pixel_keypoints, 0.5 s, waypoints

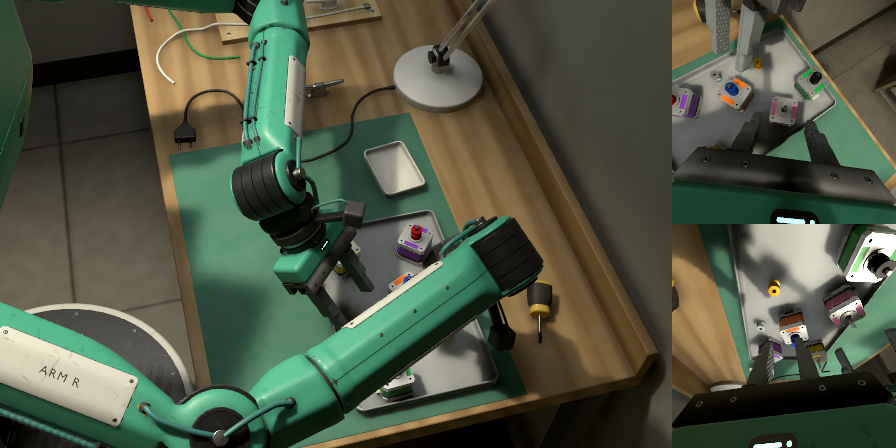R 134 78 1192, -25 20 95, -86 41 -32, 29. L 21 104 1178, 49 72 49, -49 69 -53, 57. Base. Camera 1087, 1 -60 -80

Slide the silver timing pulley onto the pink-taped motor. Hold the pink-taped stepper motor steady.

R641524549617544543594568543 L469518500501646500528583500 B500500500
